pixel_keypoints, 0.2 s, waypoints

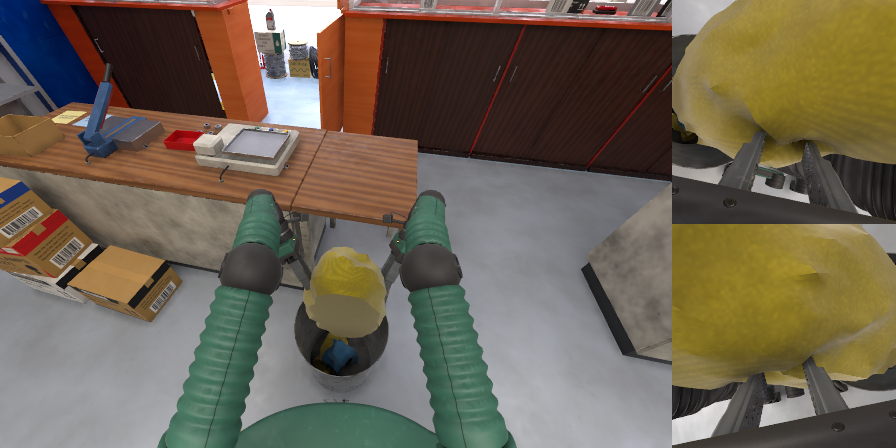R 135 171 757, -45 86 23, 1 -26 97, 41. L -81 164 764, 45 85 29, 7 29 -96, 42. Base. Head 0 47. Camera 1497, 0 -68 -74

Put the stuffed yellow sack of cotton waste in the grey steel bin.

R560552548541607557539593542 L456550547476603554477590540 B500500500
